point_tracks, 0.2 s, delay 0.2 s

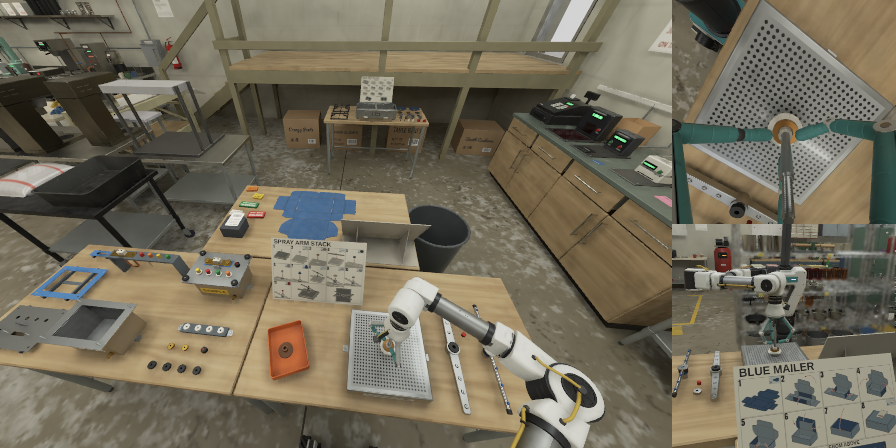R 195 445 822, 1 73 69, 2 -69 73, 34, tips 0 -23 167, 20 12 167, -20 12 167. Base. Camera 981, 0 -73 -68
0: (393.8, 331.3, 0.740)
1: (389.3, 352.3, 0.802)
2: (387.0, 336.5, 0.841)
3: (0.000, -0.023, 0.167)
4: (0.020, 0.012, 0.167)
5: (-0.020, 0.012, 0.167)
base: (0.000, 0.000, 0.000)

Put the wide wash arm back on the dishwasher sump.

0: (399.4, 318.2, 0.673)
1: (394.0, 342.4, 0.735)
2: (391.3, 325.7, 0.774)
